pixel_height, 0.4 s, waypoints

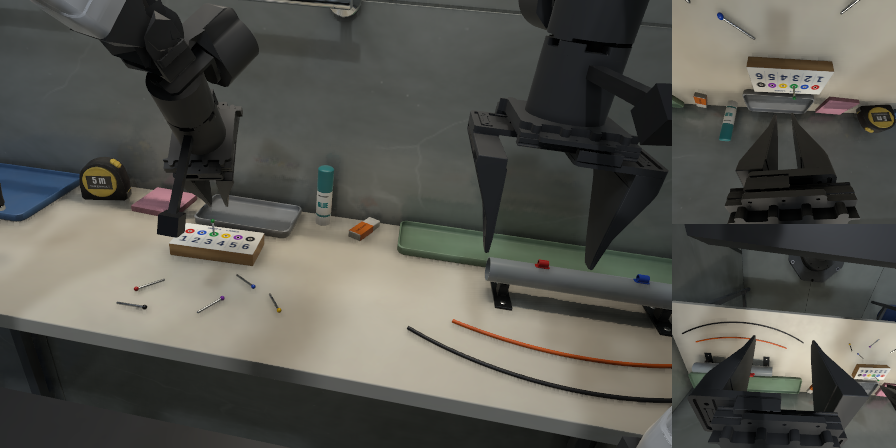R 170 183 313, -2 100 -1, -98 -2 18, 75. L -139 293 573, 6 78 62, -100 8 0, 20. Camera 382, 3 49 87, 100 -7 0

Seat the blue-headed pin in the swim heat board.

R540244199500500500500 L242225081490459499500
